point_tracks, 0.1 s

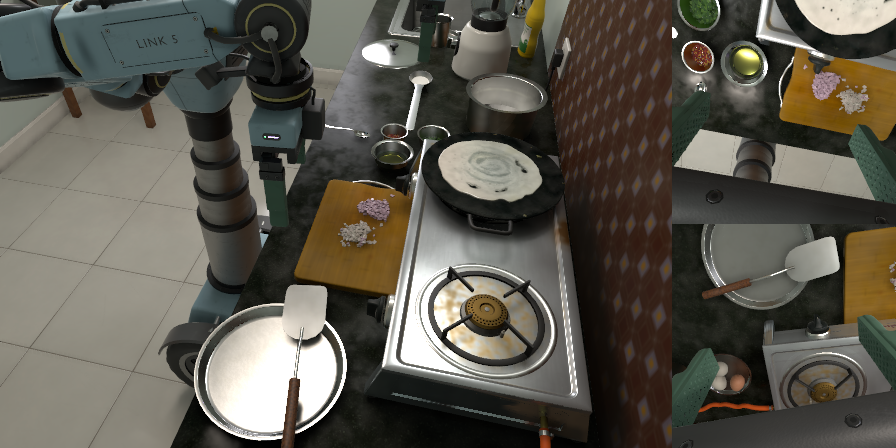R -58 -50 627, 0 72 70, 12 -69 71, 110. L 171 -343 950, 0 72 70, -23 68 -70, 110. Camera 774, 0 -72 -70
0: (280.6, 95.6, 0.543)
1: (277.2, 218.4, 0.581)
2: (297.0, 151.3, 0.673)
10: (435.2, -28.7, 0.867)
11: (422.6, 55.0, 0.905)
12: (429.6, 25.4, 0.996)

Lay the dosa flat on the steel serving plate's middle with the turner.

0: (267.7, 122.7, 0.560)
1: (273.8, 240.6, 0.597)
2: (278.7, 171.7, 0.690)
10: (435.1, -28.6, 0.866)
11: (422.6, 55.0, 0.905)
12: (429.6, 25.4, 0.995)
